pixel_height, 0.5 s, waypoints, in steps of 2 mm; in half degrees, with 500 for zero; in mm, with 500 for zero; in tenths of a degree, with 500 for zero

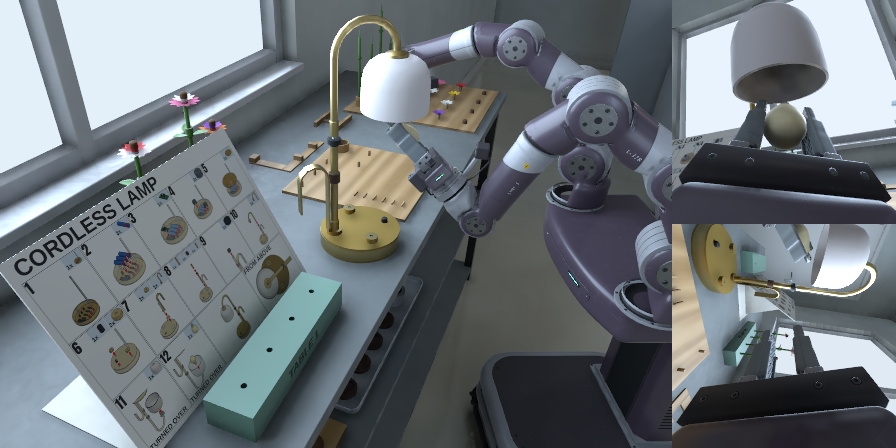R 90 404 1142, -42 6 -91, 26 -95 -18, 27. L 110 390 907, -70 -66 27, 9 29 95, 46. Base. Camera 1421, 0 55 84, 100 0 0

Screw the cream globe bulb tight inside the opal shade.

R376092508 L394110533511500528495 B500500500
